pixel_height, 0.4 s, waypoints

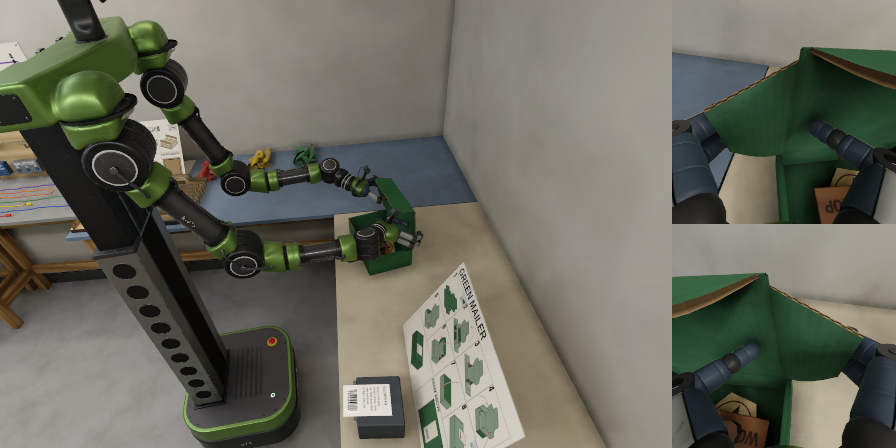R 178 835 954, 85 38 37, 40 0 -92, 51, tips 0 -33 129, 12 33 131, -12 36 131. L 118 836 1178, 92 38 10, 11 0 -99, 50, tips 0 33 129, 12 -33 131, -12 -36 131. Base. Camera 992, -6 63 77, 100 10 0

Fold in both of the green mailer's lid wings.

R409228156500532500496t500500500i500499500m500493500 L386193155500468500496t500500500i500501500m500507499 B500500500
